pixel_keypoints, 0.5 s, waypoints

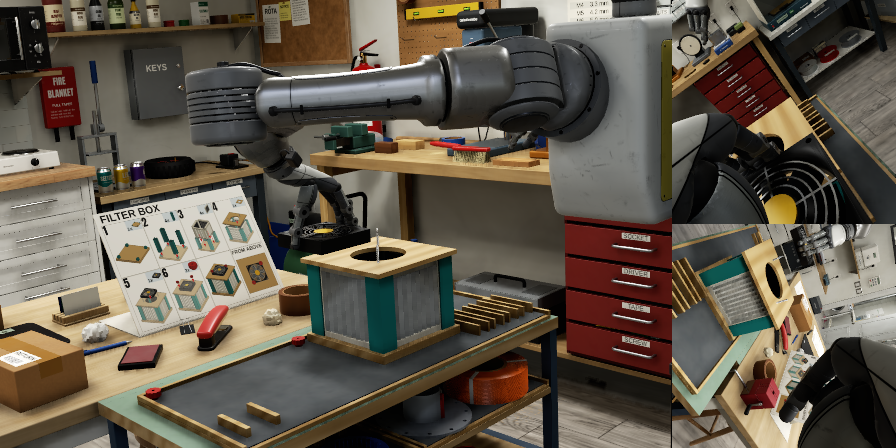R 439 -190 2069, -34 75 57, -76 14 -63, 25, tips 14 22 134, 16 80 135, 7 47 80, -11 43 71. L -18 20 1578, 13 97 21, -73 24 -64, 104, tips 8 15 130, 25 -119 132, 7 -115 135, -11 -116 131. Base. Camera 617, -7 -98 -21

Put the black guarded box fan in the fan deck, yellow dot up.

R706318500689379501675381499t500500500i500500500m500500500r500500499 L517399565503501567546479562t493479501i498529507m500518501r500513503 B500500500
